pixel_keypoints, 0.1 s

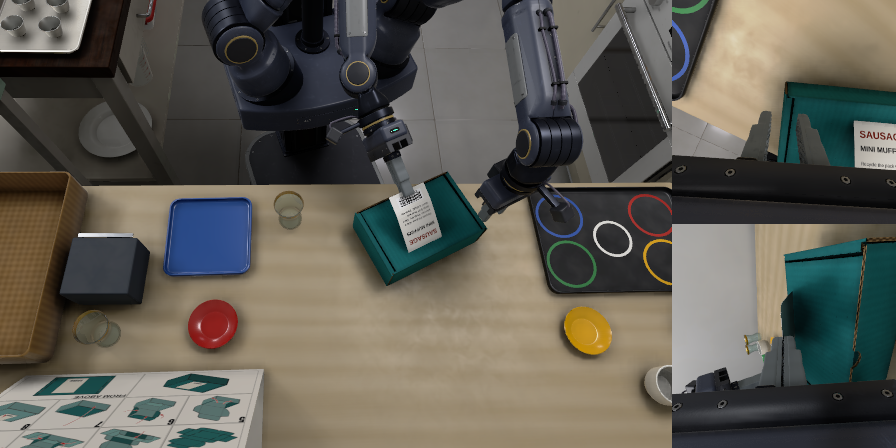R 131 -64 846, 40 91 8, -24 2 97, 0. L 295 -25 853, -4 41 91, -88 41 -23, 26. Base. Camera 875, 5 -41 -91

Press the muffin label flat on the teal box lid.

R541368528566454531564455524 L653451486619503488640489489 B500500500
